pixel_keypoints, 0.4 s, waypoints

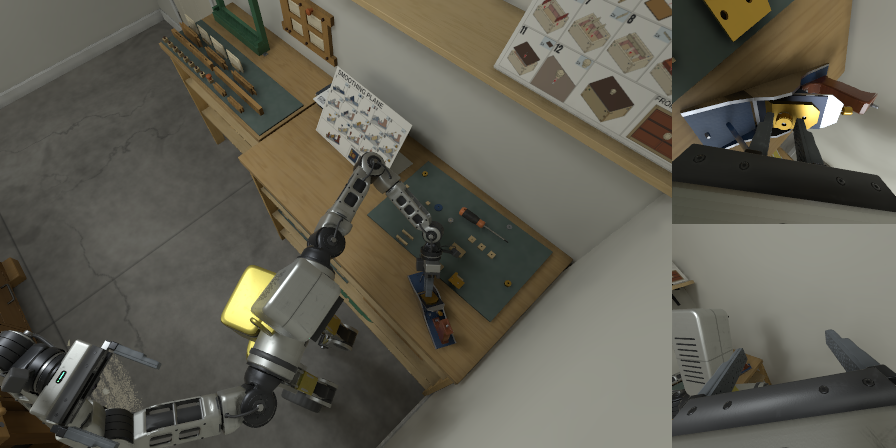R -321 280 601, 93 36 1, -31 82 -48, 110. L 310 224 1288, 0 95 33, -8 33 -94, 29. Base. Camera 1321, -7 -46 -88

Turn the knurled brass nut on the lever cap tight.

R225724500 L593549503592603500588592501 B500500500
